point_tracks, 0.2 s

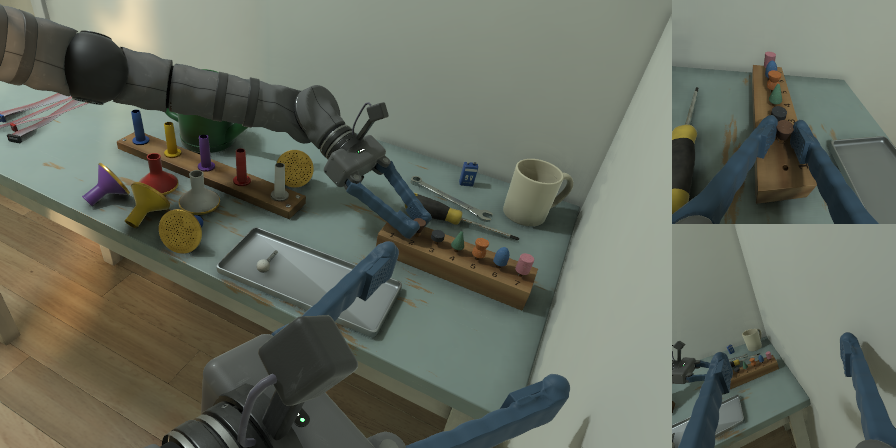R 79 67 345, 74 -29 61, 65 54 -53, 124. L 123 -2 812, 66 72 -21, -66 41 -63, 17. Camera 1359, 7 -78 -63
0: (316.1, 417.4, 0.272)
1: (377.8, 261.6, 0.384)
2: (547.5, 402.8, 0.307)
10: (362.2, 168.0, 0.838)
11: (407.0, 226.6, 0.801)
12: (420.3, 216.9, 0.824)

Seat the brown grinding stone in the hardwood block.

0: (316.2, 417.1, 0.272)
1: (377.8, 261.5, 0.384)
2: (547.4, 402.6, 0.307)
10: (362.1, 168.1, 0.838)
11: (404.1, 228.6, 0.796)
12: (422.8, 214.9, 0.829)
